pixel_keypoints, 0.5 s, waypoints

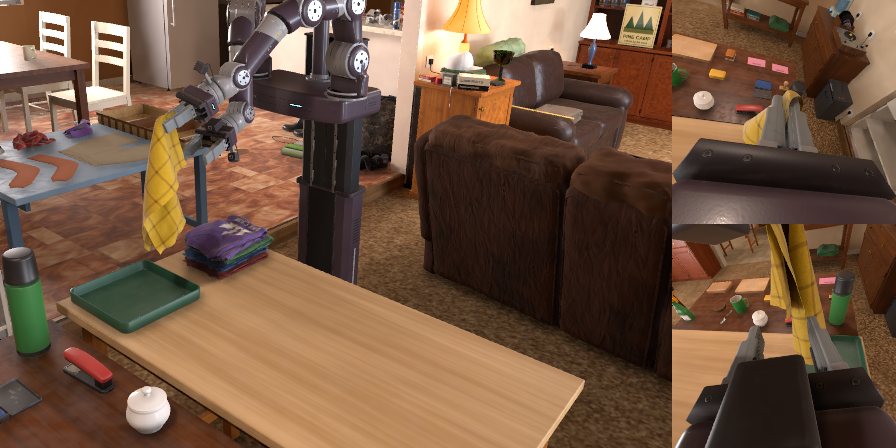R -355 -173 1634, -40 61 -69, -91 -20 35, 56. L -399 -233 1513, -66 62 -43, -73 -41 54, 7. Base. Camera 1711, 5 -91 -40

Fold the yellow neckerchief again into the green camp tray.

R372363502368401502342398493 L369311500329349499333353502 B500500500
